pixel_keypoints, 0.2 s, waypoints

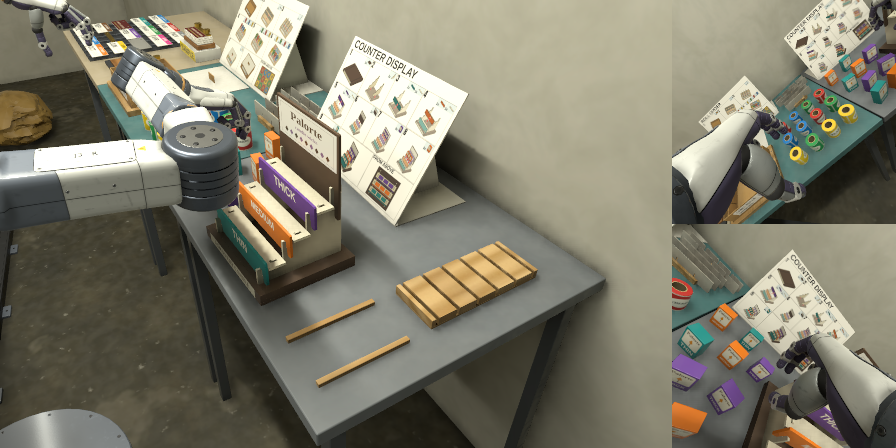R -217 -175 1078, 27 76 60, 78 -53 32, 35, tips 15 22 124, 24 72 126, 6 72 125, -10 40 66, -22 39 60. L -621 -415 1225, 17 76 63, -92 35 -18, 76, tips 15 -1 125, 24 -92 125, 6 -92 125, -10 -40 66, -21 -39 59. Base. Camera 664, 0 -81 -59

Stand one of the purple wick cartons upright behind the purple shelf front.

R361305541374387545396368544t500500500i500500500m500500500r500500500l501501499 L207153500214240500253224499t500500499i500500500m500500500r500500500l500500500 B500500500
